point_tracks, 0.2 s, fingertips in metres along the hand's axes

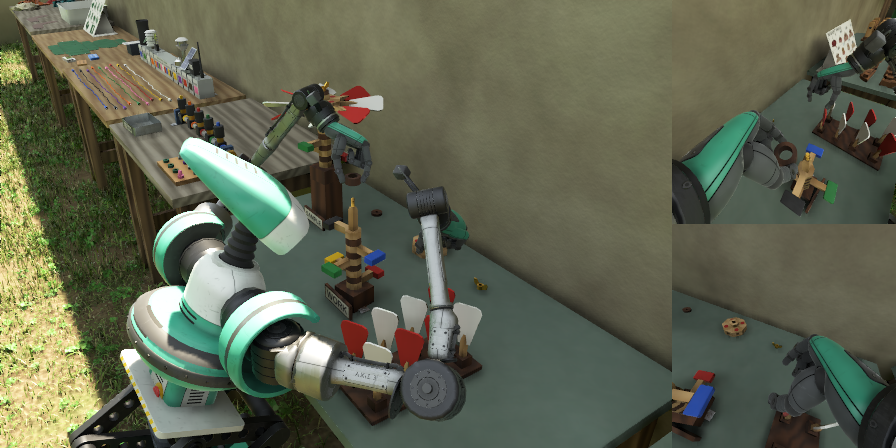R 209 43 1251, -20 63 75, 85 -28 45, 32, tips 15 14 124, 14 79 125, 7 43 75, -10 40 66, -21 39 60. L 40 -110 1357, 1 100 -1, -100 1 2, 20, tips 15 -22 124, 15 -70 125, 6 -45 63, -10 -43 56, -22 -42 51. Base. Camera 1629, -3 -88 -48
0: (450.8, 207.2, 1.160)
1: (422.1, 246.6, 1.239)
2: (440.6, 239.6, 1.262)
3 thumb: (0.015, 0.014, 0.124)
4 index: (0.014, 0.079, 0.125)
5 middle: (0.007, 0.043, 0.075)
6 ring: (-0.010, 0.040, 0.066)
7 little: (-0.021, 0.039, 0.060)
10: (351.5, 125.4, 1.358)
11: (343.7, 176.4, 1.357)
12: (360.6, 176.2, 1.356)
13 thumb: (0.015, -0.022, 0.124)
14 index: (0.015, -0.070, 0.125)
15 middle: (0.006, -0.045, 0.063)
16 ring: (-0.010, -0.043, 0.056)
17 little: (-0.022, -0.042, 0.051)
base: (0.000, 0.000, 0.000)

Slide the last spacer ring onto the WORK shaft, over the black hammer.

0: (450.9, 207.3, 1.160)
1: (422.2, 246.6, 1.239)
2: (440.6, 239.7, 1.262)
4 index: (0.015, 0.078, 0.125)
10: (351.3, 125.6, 1.357)
11: (346.7, 176.7, 1.356)
12: (357.4, 176.5, 1.356)
13 thumb: (0.016, -0.027, 0.123)
14 index: (0.016, -0.064, 0.124)
15 middle: (0.006, -0.045, 0.065)
16 ring: (-0.010, -0.042, 0.058)
17 little: (-0.022, -0.041, 0.052)
